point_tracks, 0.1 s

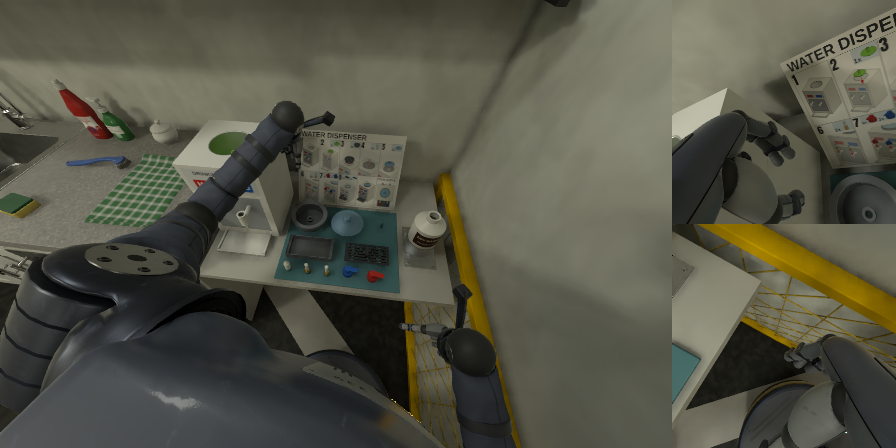R 222 279 592, -49 21 85, 85 34 40, 96, tips 15 -12 123, 21 106 124, 4 106 125, -13 107 122, -28 104 102. L -127 -207 729, 0 59 81, 31 77 -56, 33, tips 15 -23 124, 24 -70 125, 7 -71 125, -10 -40 66, -22 -39 60. Base. Head 28 54. Camera 764, 0 -59 -81
0: (463.9, 339.3, 0.491)
1: (403.4, 325.6, 0.569)
2: (434.3, 332.4, 0.616)
3: (0.015, -0.012, 0.123)
4: (0.021, 0.106, 0.124)
5: (0.004, 0.106, 0.125)
6: (-0.013, 0.107, 0.122)
7: (-0.028, 0.104, 0.102)
10: (290.0, 123.8, 0.632)
11: (297.6, 164.0, 0.715)
12: (294.2, 154.0, 0.744)
13: (0.015, -0.023, 0.124)
14: (0.024, -0.070, 0.125)
15: (0.007, -0.071, 0.125)
16: (-0.010, -0.040, 0.066)
17: (-0.022, -0.039, 0.060)
base: (0.000, 0.000, 0.000)
head: (0.489, 0.944)

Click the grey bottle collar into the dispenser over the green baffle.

0: (463.8, 339.4, 0.491)
1: (403.4, 325.6, 0.569)
2: (434.2, 332.4, 0.616)
10: (294.1, 141.5, 0.668)
11: (301.1, 177.8, 0.750)
12: (297.9, 167.7, 0.780)
15: (0.007, -0.072, 0.125)
17: (-0.021, -0.039, 0.060)
head: (0.487, 0.944)
